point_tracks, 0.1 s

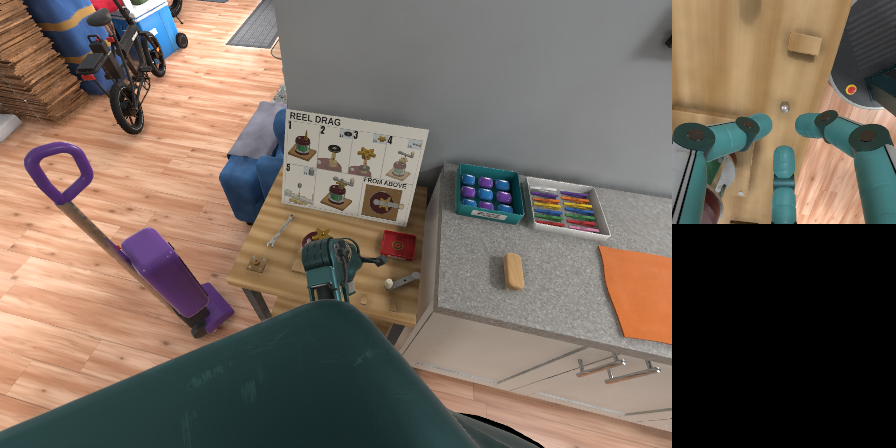R 12 150 806, 0 59 81, -55 68 -49, 23, tips 0 -20 152, 17 10 152, -17 10 152. Base. Head 66 54. Camera 807, 0 -59 -81
0: (340.4, 257.7, 0.709)
1: (344.1, 274.3, 0.816)
2: (335.2, 286.9, 0.795)
3: (0.000, -0.020, 0.152)
4: (0.017, 0.010, 0.152)
5: (-0.017, 0.010, 0.152)
base: (0.000, 0.000, 0.000)
head: (1.150, 0.942)

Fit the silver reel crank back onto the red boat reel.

0: (340.3, 261.5, 0.723)
1: (344.0, 277.0, 0.831)
2: (335.0, 289.8, 0.809)
5: (-0.018, 0.011, 0.152)
